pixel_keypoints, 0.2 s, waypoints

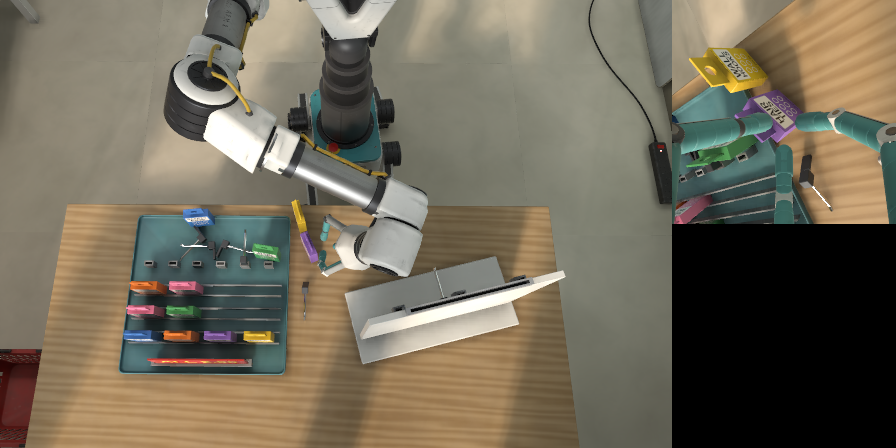R -16 46 1060, -36 2 93, 42 89 14, 23, tips 0 -18 200, 15 9 199, -16 9 199. Base. Camera 1139, 0 -30 -95

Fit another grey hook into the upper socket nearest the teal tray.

R484581480476546488480579488t500500500i501500500m499500500 B500500500
